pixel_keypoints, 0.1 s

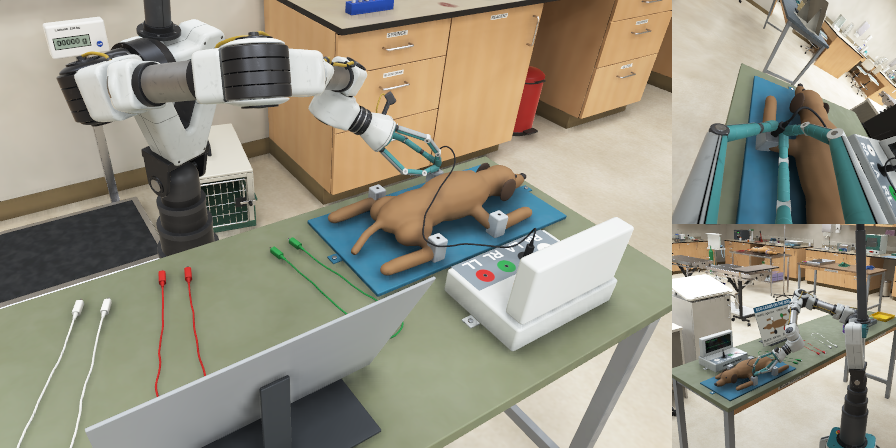R 233 -140 1307, 84 39 38, 16 50 -85, 5, tips 0 -16 198, 1 4 196, -6 3 198. Base. Camera 728, 3 -81 -59

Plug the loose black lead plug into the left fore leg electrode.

R558381504594406520603425487t500541481i470469476m531472478 B500500500
